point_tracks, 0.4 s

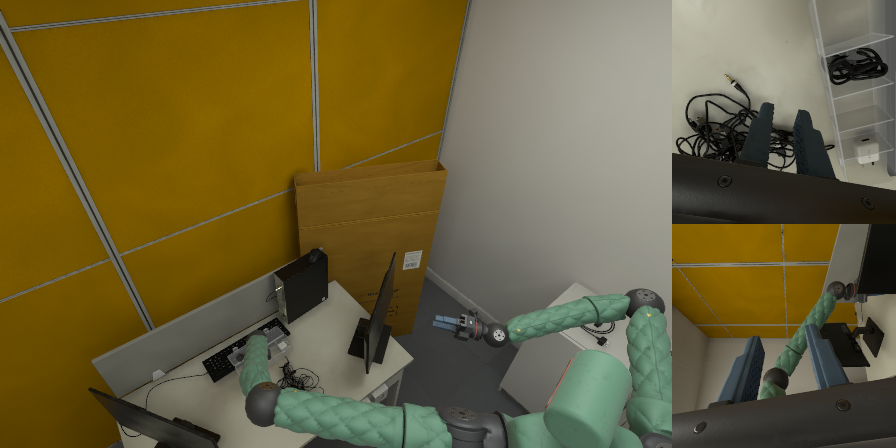R 373 359 1387, -97 -19 17, 2 63 78, 39. L -330 648 1701, -1 77 63, -16 -62 76, 20. Camera 1702, 1 -78 -63
0: (469.7, 328.2, 1.367)
1: (437.8, 317.0, 1.364)
2: (434.7, 323.8, 1.410)
10: (258.7, 351.6, 1.625)
11: (261.9, 362.4, 1.716)
12: (262.0, 370.5, 1.686)

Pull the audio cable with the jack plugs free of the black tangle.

0: (450.9, 334.7, 1.347)
1: (419.2, 318.4, 1.360)
2: (415.5, 334.3, 1.376)
10: (262.9, 360.5, 1.609)
11: (263.6, 372.0, 1.696)
12: (268.4, 378.5, 1.672)
